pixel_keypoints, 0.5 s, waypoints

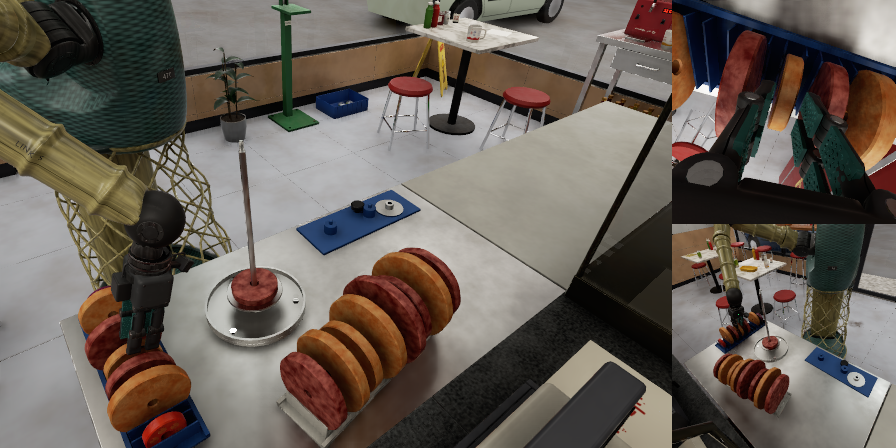R -340 191 751, -29 86 42, 60 51 -62, 29. Camera 744, 5 -79 -60

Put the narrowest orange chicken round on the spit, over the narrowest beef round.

R309609525297675523306703524
